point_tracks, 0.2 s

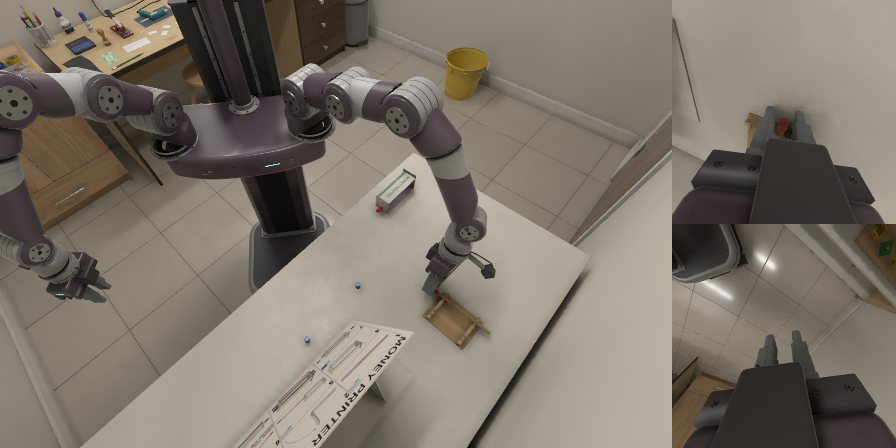R -580 168 838, 6 55 83, 1 83 -55, 24. L 247 157 877, -17 71 68, 69 -41 60, 28. Base. Camera 863, -6 -55 -83
0: (64.5, 270.0, 0.739)
1: (102.7, 283.2, 0.851)
2: (96.1, 299.9, 0.826)
10: (449.7, 253.8, 0.795)
11: (435.9, 279.3, 0.891)
12: (426.2, 289.1, 0.862)
base: (0.000, 0.000, 0.000)

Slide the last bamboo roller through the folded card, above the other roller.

0: (64.5, 270.0, 0.739)
1: (102.7, 283.1, 0.851)
2: (96.1, 299.8, 0.826)
10: (448.3, 256.4, 0.802)
11: (434.8, 281.4, 0.898)
12: (425.1, 291.1, 0.870)
